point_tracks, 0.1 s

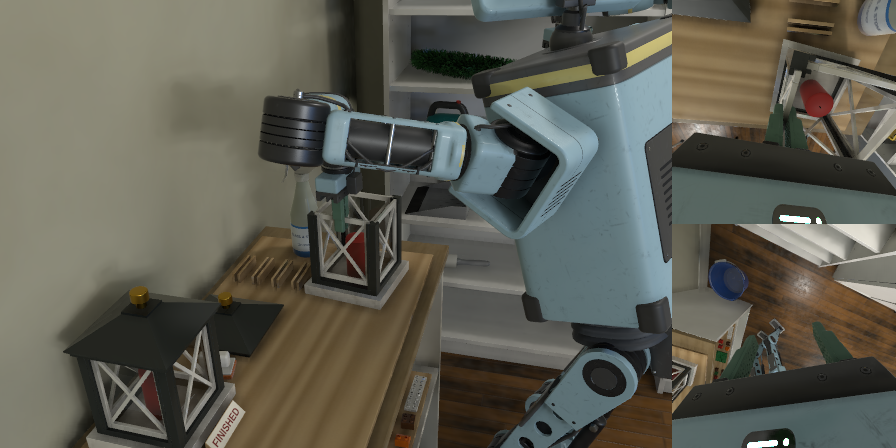R 584 -381 1685, 4 89 46, 95 -18 25, 77. L 11 0 1327, 6 89 45, 43 -43 80, 5. Base. Camera 783, -5 -89 -45
0: (567.4, 26.9, 1.630)
1: (545.5, 77.0, 1.673)
2: (578.0, 72.5, 1.697)
10: (336.8, 168.1, 1.273)
11: (343.0, 220.6, 1.337)
12: (337.8, 225.9, 1.317)
base: (0.000, 0.000, 0.000)

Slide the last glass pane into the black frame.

0: (567.4, 27.2, 1.630)
1: (545.6, 77.3, 1.673)
2: (578.0, 72.8, 1.697)
10: (337.1, 172.7, 1.278)
11: (342.7, 225.3, 1.340)
12: (338.5, 229.6, 1.323)
